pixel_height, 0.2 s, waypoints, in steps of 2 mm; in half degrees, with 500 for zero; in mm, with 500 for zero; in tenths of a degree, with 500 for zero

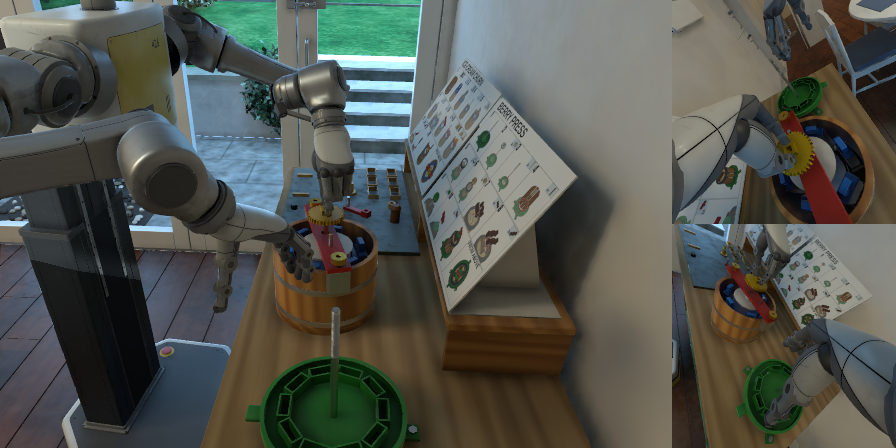R -100 407 542, 0 100 0, 78 0 63, 104, tips 9 -10 133, 25 112 135, 6 113 135, -11 113 131. L -8 431 820, 1 100 0, -23 1 97, 7, tips 16 -32 134, 18 -62 135, 7 -49 67, -11 -46 60. Base. Camera 1463, 1 50 87, 100 -2 0

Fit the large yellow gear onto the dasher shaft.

R257282528t500500500i500500500m500500500r500500500 L327207514500499500493t502484495i502517494m500500500r500501501 B500500500
